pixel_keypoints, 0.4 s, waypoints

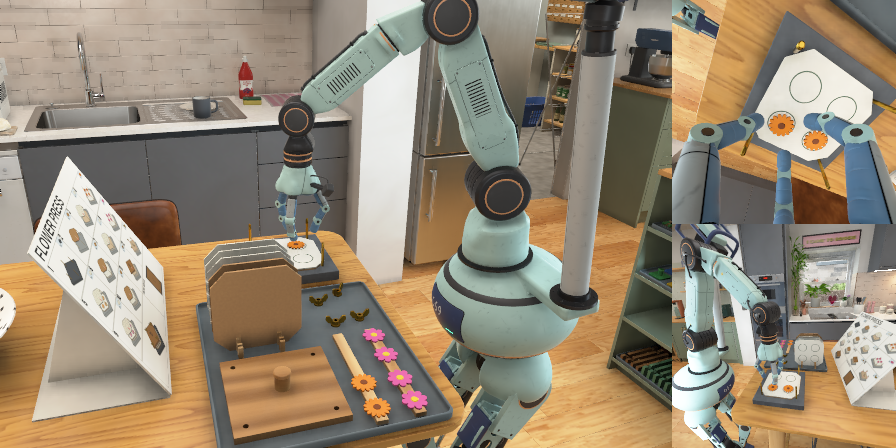R -83 10 1250, -2 91 41, -96 10 -27, 52, tips 0 -34 146, 29 17 146, -29 17 146. Base. Camera 1545, 2 -91 -40

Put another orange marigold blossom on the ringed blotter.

R495449385512530391475537388t500500500i500500500m500500500 B500500500
